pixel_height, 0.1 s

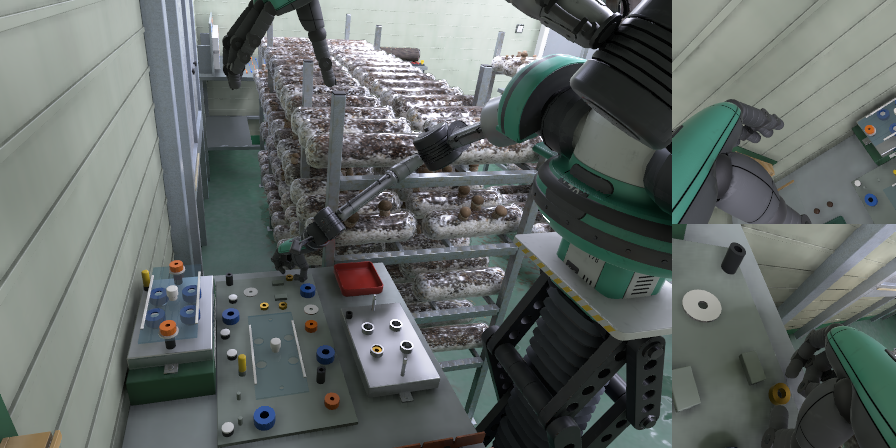R -78 708 972, 0 100 -1, -82 0 57, 17, tips 17 25 107, 17 69 108, 6 44 74, -10 41 66, -21 39 60. L -58 115 577, 0 100 0, 98 0 22, 96, tips 15 12 123, 21 -106 124, 4 -106 125, -13 -107 122, -28 -104 102. Base. Camera 720, 3 48 87, 100 -6 0

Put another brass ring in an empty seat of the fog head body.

R289278008500500500500t500500500i500500500m500500500r500500499l501500499 L282075605 B500500500
